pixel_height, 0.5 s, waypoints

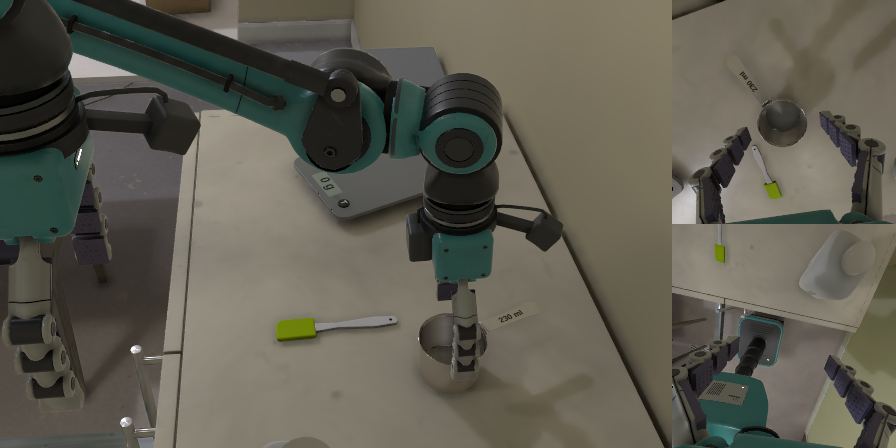R -167 381 341, 0 100 0, 9 0 -100, 116. L 129 599 533, 9 100 0, 3 0 -100, 99. Camera 668, 0 65 76, 100 -1 0

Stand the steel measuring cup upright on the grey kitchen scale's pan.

R081324288500500500500 L451345042500500500500
